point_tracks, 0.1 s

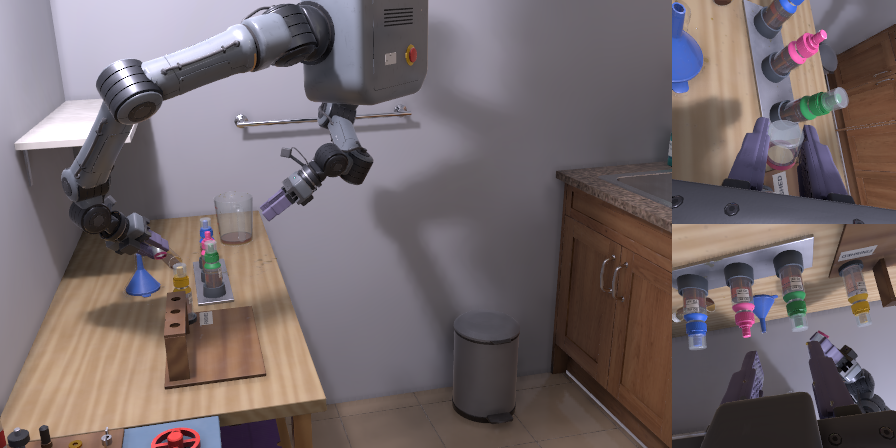R -174 -32 1744, -78 62 3, 20 30 -93, 44. L -428 59 1643, 50 38 78, 83 -48 -30, 29. Base. Camera 717, -3 -95 -31
0: (303.4, 180.9, 1.740)
1: (265.3, 206.9, 1.774)
2: (268.1, 214.0, 1.714)
10: (119.5, 229.0, 1.549)
11: (164.4, 242.9, 1.636)
12: (149.0, 252.4, 1.650)
base: (0.000, 0.000, 0.000)

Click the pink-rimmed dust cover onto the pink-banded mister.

0: (303.3, 180.8, 1.740)
1: (265.3, 206.9, 1.774)
2: (268.0, 214.0, 1.714)
10: (127.9, 224.0, 1.593)
11: (169.9, 235.4, 1.682)
12: (164.3, 237.4, 1.692)
